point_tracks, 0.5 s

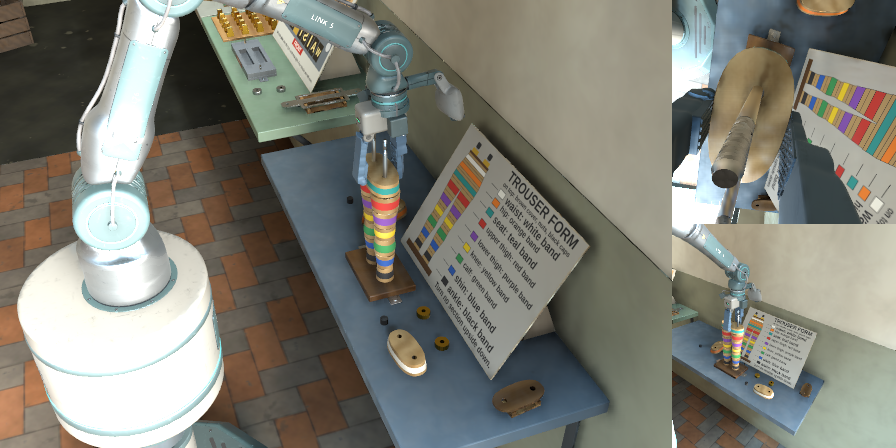R 109 -101 1438, 10 78 62, 95 -27 18, 58. Base. Camera 1041, -4 -80 -60
0: (389.3, 113.5, 1.364)
1: (373.7, 174.3, 1.431)
2: (412.5, 163.7, 1.445)
base: (0.000, 0.000, 0.000)

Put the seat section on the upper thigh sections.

0: (389.1, 115.2, 1.365)
1: (369.8, 176.8, 1.432)
2: (416.1, 164.1, 1.448)
